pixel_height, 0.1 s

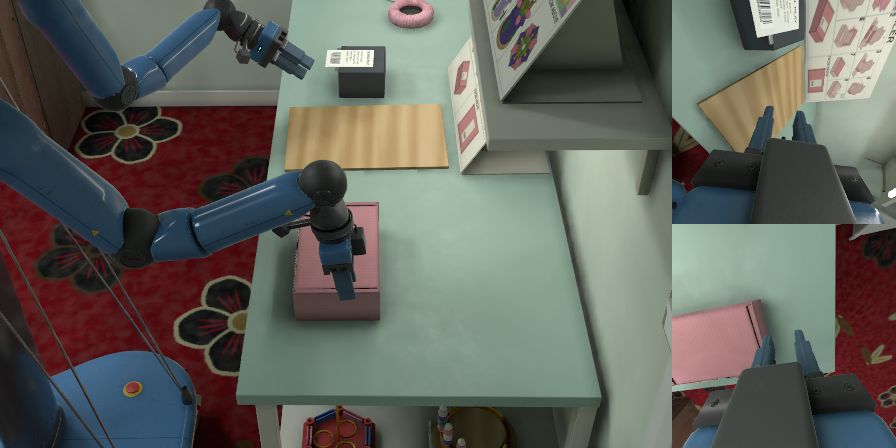R -20 1135 1122, 14 99 0, -2 0 -100, 30. L -111 1150 1833, 82 54 -19, 47 -83 -31, 30. Base. Camera 1279, -2 66 75, 100 3 0

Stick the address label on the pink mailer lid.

R346284144500500500500 L305056122490486493500 B500500500
